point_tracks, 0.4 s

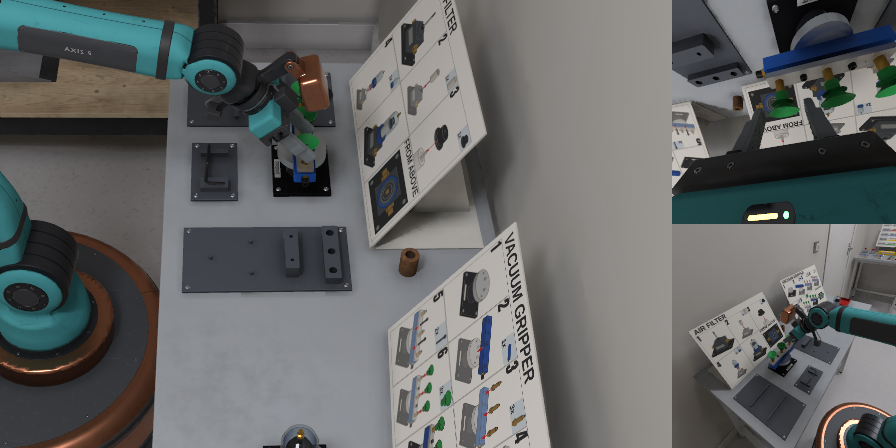R -48 -134 1782, 60 50 63, -7 -75 66, 54. Camera 1370, 7 -67 -74
0: (257.7, 98.1, 1.706)
1: (306.6, 156.4, 1.757)
2: (304.1, 124.5, 1.806)

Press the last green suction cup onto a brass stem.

0: (237.0, 76.0, 1.679)
1: (287.4, 137.8, 1.727)
2: (285.1, 103.0, 1.781)
